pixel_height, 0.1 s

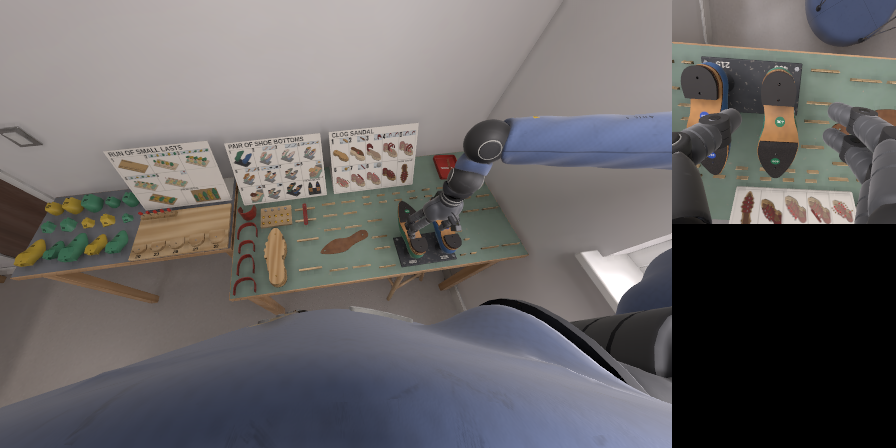R 315 691 366, 0 100 0, -99 0 -15, 90, tips 0 -57 177, 15 55 178, -15 55 178. Base. Camera 942, 0 87 49, 100 0 0

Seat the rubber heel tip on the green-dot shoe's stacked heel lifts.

done
